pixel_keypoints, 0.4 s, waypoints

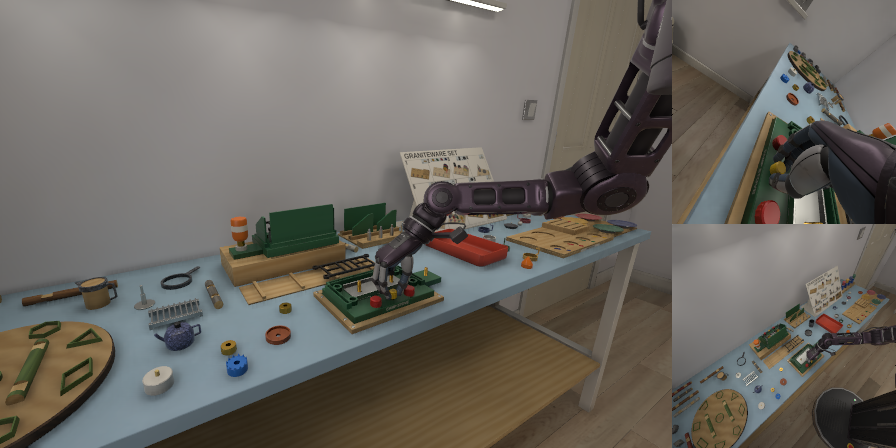R 113 133 643, 1 96 29, -97 8 -24, 10, tips 12 28 105, 20 52 105, 5 49 105, -8 34 54, -18 33 48. Base. Camera 355, -1 -96 -29

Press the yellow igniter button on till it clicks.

R558514501562599500550601502t501502499i499499500m500499500r500500500l501500501
